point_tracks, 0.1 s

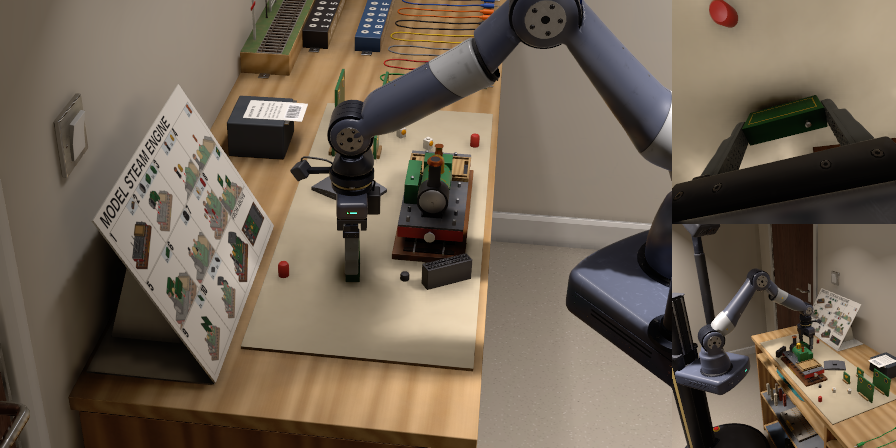R 25 43 1820, 0 84 54, 0 -54 84, 85. Base. Camera 1904, 0 -84 -54
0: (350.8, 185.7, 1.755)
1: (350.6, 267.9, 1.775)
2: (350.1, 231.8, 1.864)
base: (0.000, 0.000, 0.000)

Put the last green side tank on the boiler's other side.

0: (351.3, 177.8, 1.748)
1: (350.6, 258.6, 1.772)
2: (351.2, 226.0, 1.853)
